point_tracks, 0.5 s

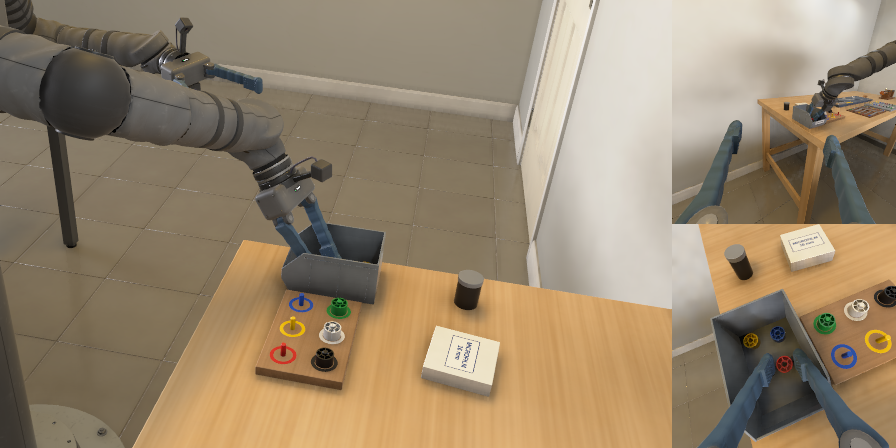R -15 71 1154, 45 86 24, -41 44 -79, 29. L -206 -251 1409, 73 46 -51, -68 43 -59, 124. Camera 690, 8 -85 -52
0: (290.7, 202.6, 1.125)
1: (332.0, 259.7, 1.174)
2: (319.0, 274.9, 1.135)
10: (191.4, 73.4, 1.470)
11: (200.8, 107.5, 1.367)
12: (257.2, 83.4, 1.452)

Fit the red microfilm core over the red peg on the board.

0: (290.2, 205.8, 1.127)
1: (329.7, 264.8, 1.170)
2: (320.5, 275.5, 1.143)
10: (191.4, 73.3, 1.470)
11: (200.7, 107.5, 1.367)
12: (257.2, 83.3, 1.451)
